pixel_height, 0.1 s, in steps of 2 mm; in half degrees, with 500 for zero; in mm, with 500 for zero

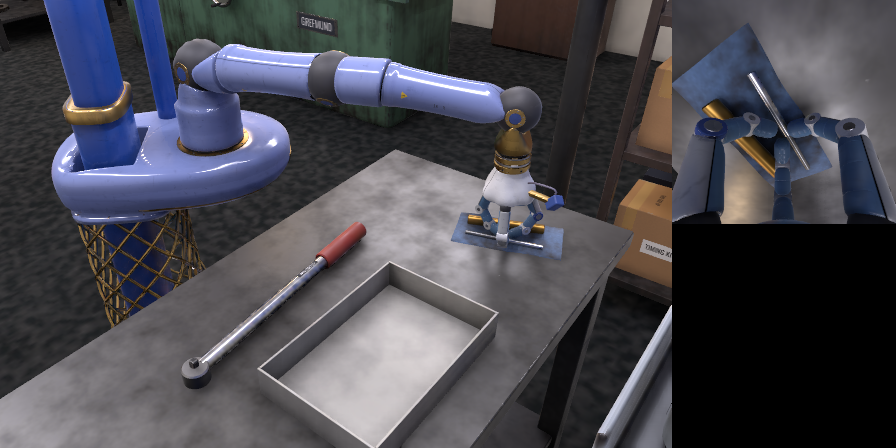R 288 658 896, 4 100 -2, -99 3 -17, 14, tips 0 -17 132, 13 6 133, -13 5 132. Camera 1467, -2 57 82, 100 3 0

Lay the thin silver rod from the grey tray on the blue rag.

R503237405500500500512t500492501i508505500m493505501
